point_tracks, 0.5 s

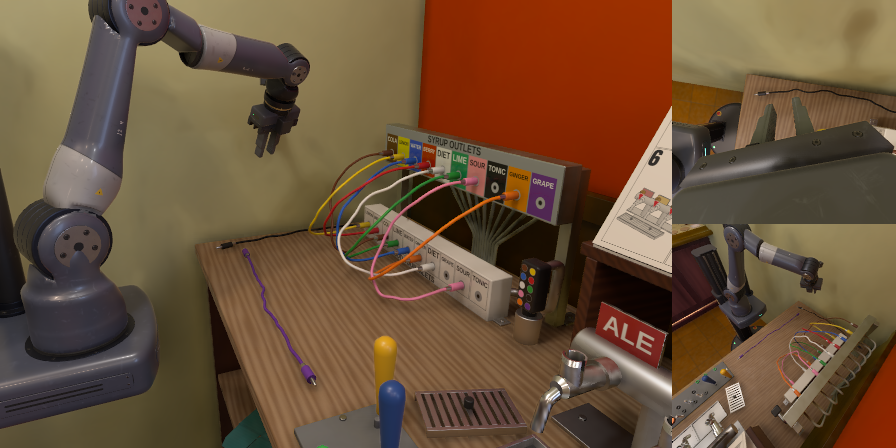R -169 -178 1145, -32 69 65, 67 -32 67, 25. Base. Camera 1335, 0 -95 -32
0: (276.2, 106.2, 1.067)
1: (256.8, 150.8, 1.130)
2: (271.5, 146.7, 1.160)
base: (0.000, 0.000, 0.000)

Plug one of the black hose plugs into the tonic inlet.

0: (259.0, 130.7, 1.112)
1: (237.6, 176.7, 1.143)
2: (243.0, 170.5, 1.184)
